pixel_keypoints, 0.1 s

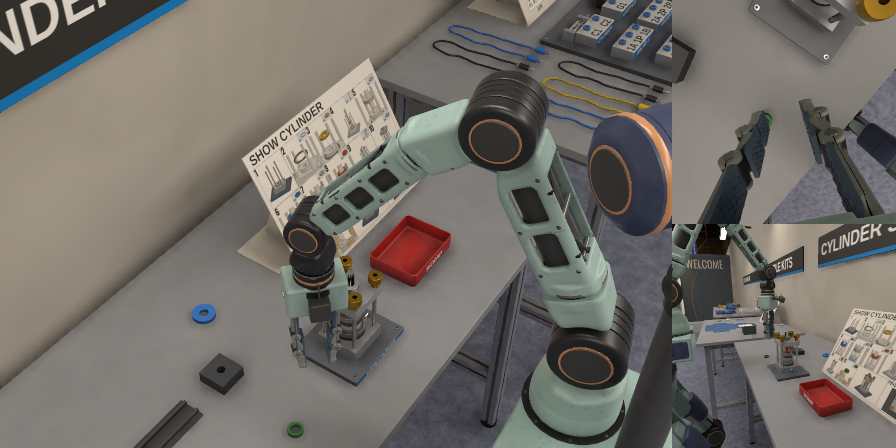R -33 210 1471, 1 74 67, 97 -15 16, 37. Camera 1289, -1 -74 -67

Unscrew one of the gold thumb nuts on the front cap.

R488573496472645503506654490
